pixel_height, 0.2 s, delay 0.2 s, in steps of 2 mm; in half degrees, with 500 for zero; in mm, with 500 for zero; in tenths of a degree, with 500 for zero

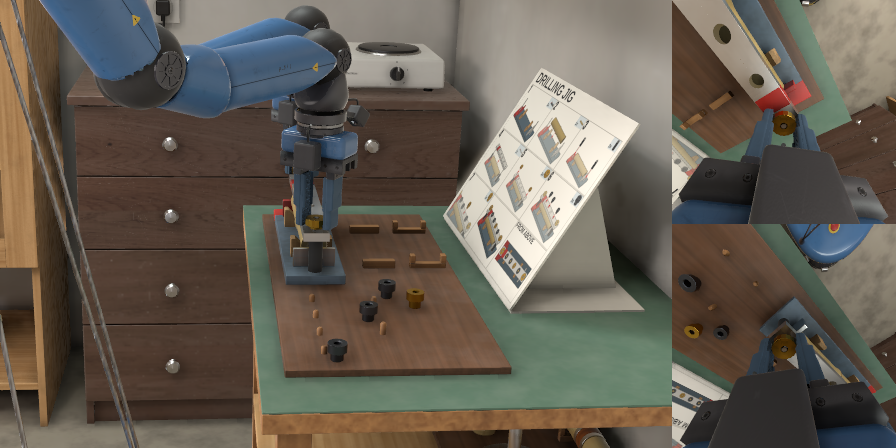R -10 451 1415, 0 100 0, -90 0 44, 31. L -39 452 1684, 0 100 0, -80 0 60, 28. Base. Camera 1295, 1 31 95, 100 -4 0

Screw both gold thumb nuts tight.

R316216423500499500513 L301166422500498500515 B500500500
